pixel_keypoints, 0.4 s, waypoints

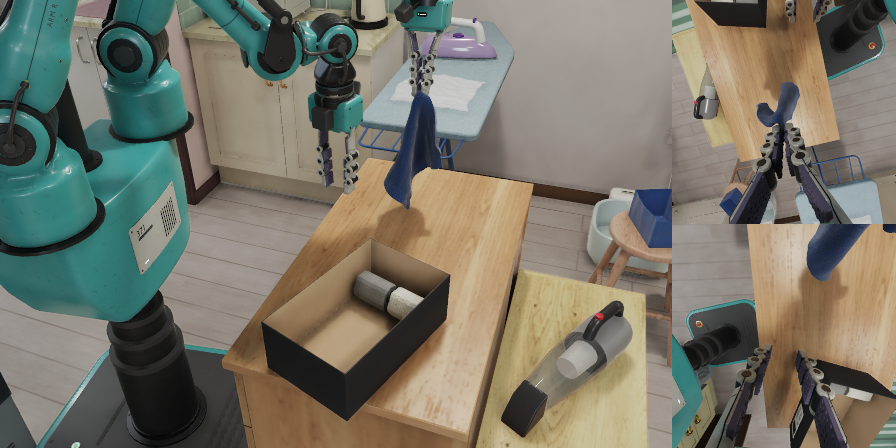R 4 -82 1099, 4 82 57, 80 32 -50, 37. L 162 -262 1159, -1 89 46, -91 -20 37, 3. Camera 715, -4 -82 -57

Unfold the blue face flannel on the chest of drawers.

R491341434481431439508445437 L600168426592269441601272441
